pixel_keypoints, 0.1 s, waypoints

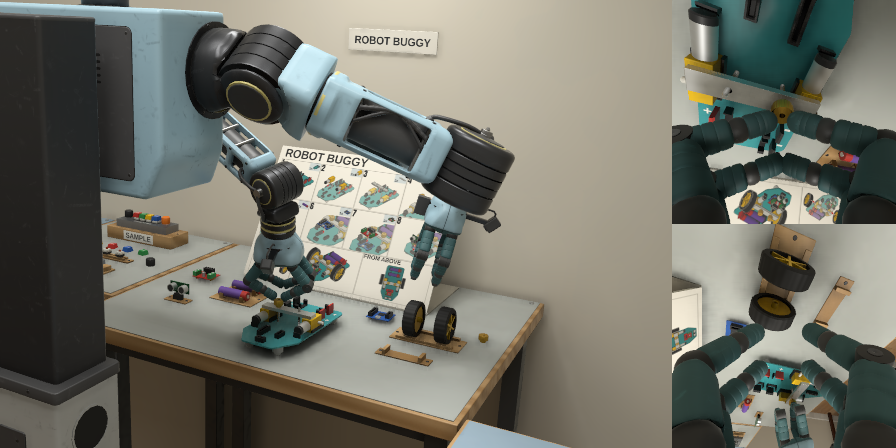R 155 80 1307, -28 92 27, -12 25 -96, 30, tips 19 -23 130, 19 23 131, -19 23 131, -19 -23 131. L -98 131 1354, 0 88 48, -98 -9 16, 6, tips 19 10 109, 19 -12 109, -19 -7 107, -19 5 107. Base. Camera 534, 4 -97 -25

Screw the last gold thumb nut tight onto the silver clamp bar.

R611471500589560502589576498t500500500i500501500r500500500 L443521500434607500454609500t500506500i500495500m500495500r500506500 B500500500
